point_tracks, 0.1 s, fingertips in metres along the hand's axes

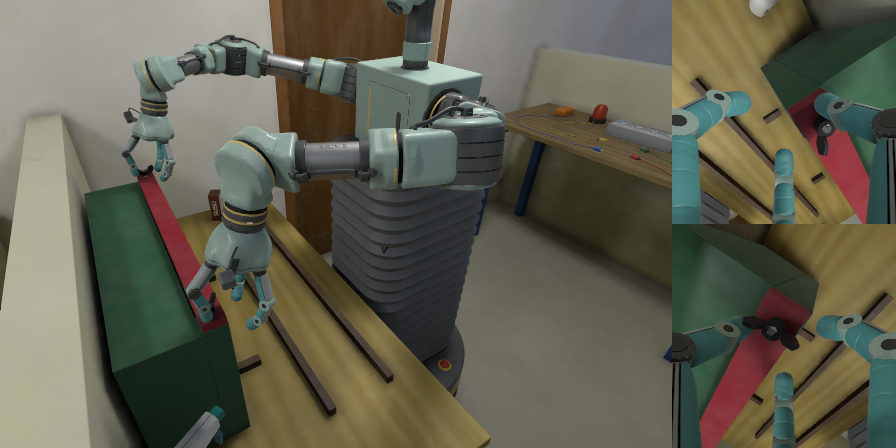R -472 -136 1017, -22 88 42, 82 -6 56, 61, tips 0 -38 147, 34 19 147, -33 19 146. L -161 131 611, -22 88 42, -83 6 -56, 61, tips 0 37 146, 34 -19 147, -34 -20 147. Base. Camera 764, 0 -84 -55
0: (152.8, 124.1, 0.967)
1: (134.0, 169.9, 0.994)
2: (168.2, 170.3, 1.040)
3 thumb: (0.000, -0.038, 0.147)
4 index: (0.034, 0.019, 0.147)
5 middle: (-0.033, 0.019, 0.146)
10: (240.3, 240.8, 0.561)
11: (204.5, 312.7, 0.588)
12: (255.5, 303.3, 0.633)
13 thumb: (0.000, 0.037, 0.146)
14 index: (0.034, -0.019, 0.147)
15 middle: (-0.034, -0.020, 0.147)
base: (0.000, 0.000, 0.000)

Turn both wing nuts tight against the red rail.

0: (151.3, 123.3, 0.974)
1: (132.3, 168.7, 1.000)
2: (166.9, 169.3, 1.047)
3 thumb: (0.000, -0.040, 0.147)
4 index: (0.034, 0.020, 0.146)
5 middle: (-0.034, 0.019, 0.146)
10: (226.1, 235.6, 0.571)
11: (191.0, 306.7, 0.597)
12: (242.8, 297.9, 0.643)
13 thumb: (0.000, 0.039, 0.147)
